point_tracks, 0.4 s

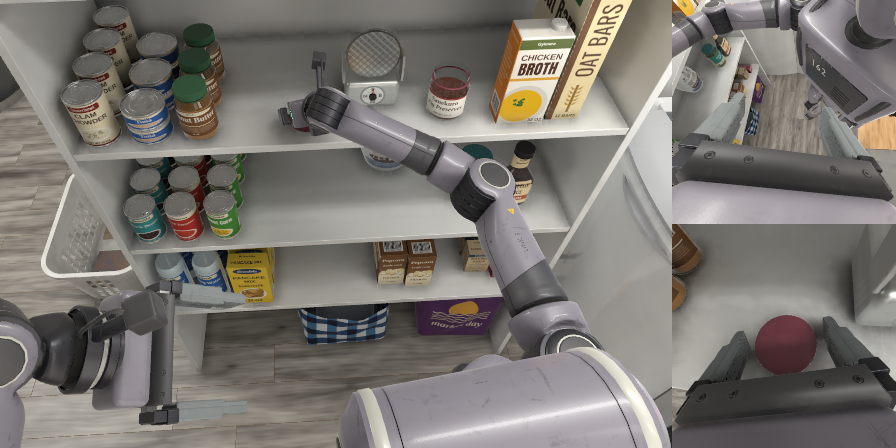R -60 -233 1062, -23 -20 95, 96 -23 18, 94. L -108 129 518, 70 19 69, 7 94 -33, 94. Camera 1895, -1 -60 -80
0: (317.2, 109.3, 0.947)
1: (279.1, 115.3, 1.051)
2: (332.5, 104.9, 1.072)
10: (107.8, 348.6, 0.435)
11: (227.9, 411.4, 0.499)
12: (227.4, 295.3, 0.537)

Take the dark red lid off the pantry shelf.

0: (316.4, 109.4, 0.949)
1: (288.2, 113.3, 1.057)
2: (322.9, 106.8, 1.070)
10: (107.7, 348.8, 0.435)
11: (227.8, 411.5, 0.498)
12: (227.3, 295.5, 0.537)
